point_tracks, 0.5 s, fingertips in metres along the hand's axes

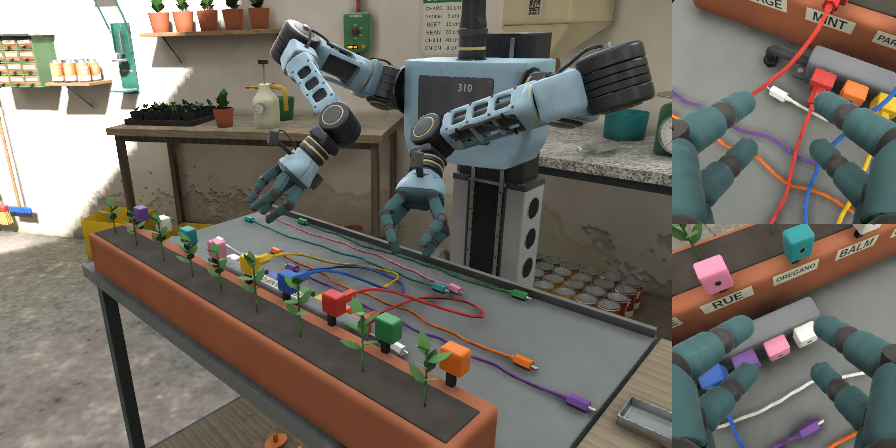R -144 -34 1032, -69 73 0, -33 -31 89, 37, tips 19 -26 131, 19 27 131, -19 27 131, -19 -26 131. L 122 31 876, -26 86 -44, -93 -10 35, 36, tips 19 26 131, 19 -26 131, -19 -27 131, -19 26 131. Base. Camera 478, -3 -94 -34
0: (303.5, 160.9, 1.032)
1: (264.1, 209.9, 1.007)
2: (258.2, 201.6, 1.058)
3 thumb: (0.019, -0.026, 0.131)
4 index: (0.019, 0.027, 0.131)
5 middle: (-0.019, 0.027, 0.131)
6 ring: (-0.019, -0.026, 0.131)
10: (422.6, 181.8, 0.929)
11: (392.6, 239.9, 0.886)
12: (425.7, 243.7, 0.866)
13 thumb: (0.019, 0.026, 0.131)
14 index: (0.019, -0.026, 0.131)
15 middle: (-0.019, -0.027, 0.131)
16 ring: (-0.019, 0.026, 0.131)
base: (0.000, 0.000, 0.000)

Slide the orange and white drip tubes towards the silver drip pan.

0: (276.2, 159.5, 1.110)
1: (233.9, 199.4, 1.121)
2: (241.1, 191.5, 1.174)
3 thumb: (0.019, -0.027, 0.131)
6 ring: (-0.019, -0.027, 0.131)
10: (454.5, 192.9, 0.876)
11: (448.5, 259.0, 0.816)
12: (484.9, 257.5, 0.817)
16 ring: (-0.019, 0.027, 0.131)
